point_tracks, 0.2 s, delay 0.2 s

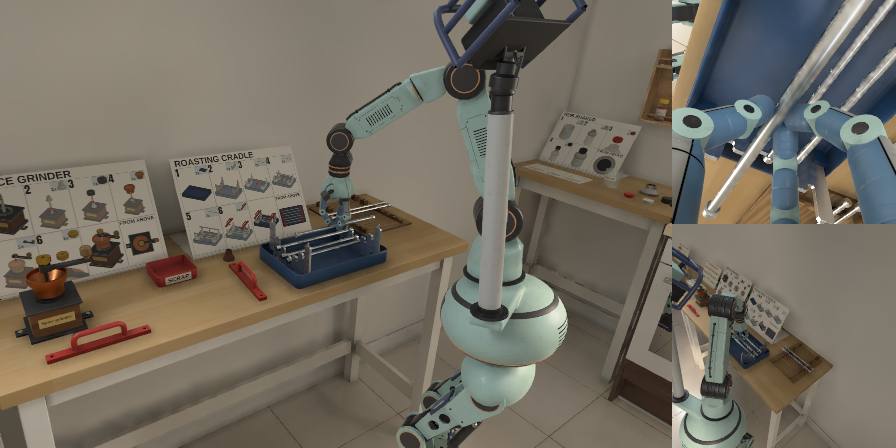R -1 -1 1439, -6 92 40, -60 -35 72, 6, tips 0 -16 147, 5 6 145, -8 6 144. Base. Camera 1604, 6 -92 -39
0: (337.3, 183.4, 1.391)
1: (337.5, 224.3, 1.430)
2: (332.1, 221.2, 1.448)
3: (0.000, -0.016, 0.147)
4: (0.005, 0.006, 0.145)
5: (-0.008, 0.006, 0.144)
base: (0.000, 0.000, 0.000)

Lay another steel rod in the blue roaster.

0: (335.3, 190.8, 1.387)
1: (334.7, 231.3, 1.427)
2: (330.6, 228.8, 1.441)
3: (0.000, -0.008, 0.143)
4: (0.000, 0.000, 0.141)
5: (-0.004, 0.002, 0.141)
